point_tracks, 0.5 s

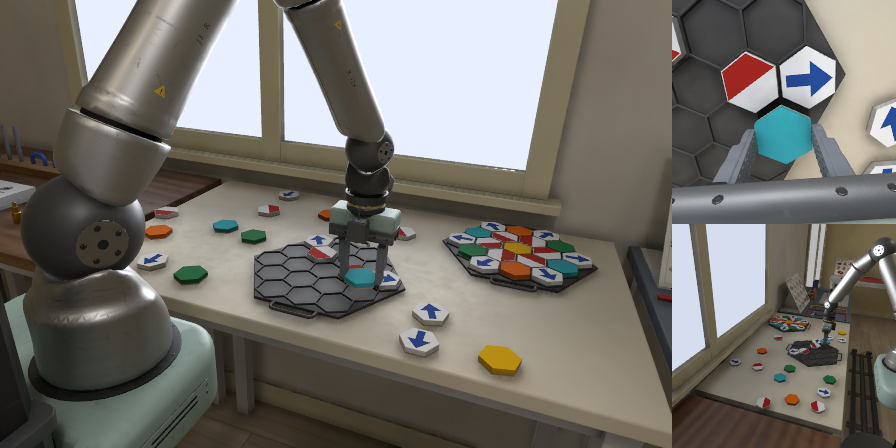R 45 86 842, -4 92 39, 93 17 -32, 53. Base. Camera 1295, 3 -92 -39
0: (364.7, 208.1, 0.795)
1: (341.1, 267.8, 0.854)
2: (380.6, 276.4, 0.830)
base: (0.000, 0.000, 0.000)

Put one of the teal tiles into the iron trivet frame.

0: (363.5, 217.4, 0.802)
1: (342.4, 276.5, 0.860)
2: (377.3, 284.2, 0.838)
